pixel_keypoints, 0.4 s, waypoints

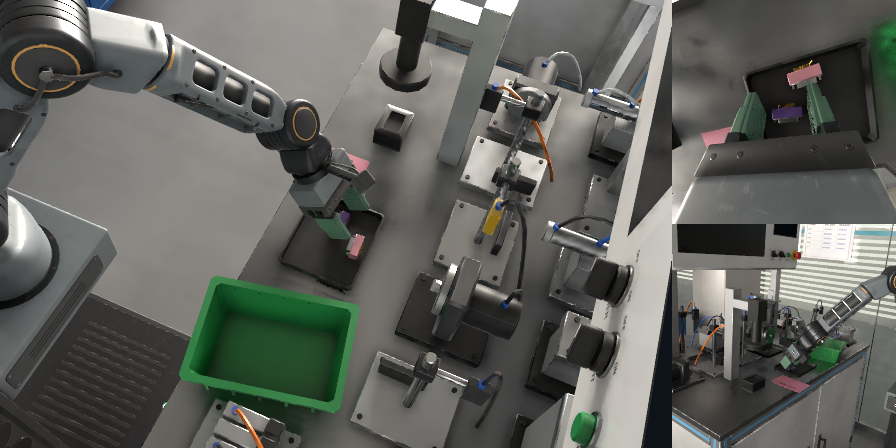R 18 -11 1028, 46 69 56, -48 72 -50, 52. Camera 1769, 6 -53 -85

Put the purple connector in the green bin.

R474408505518474500502508510
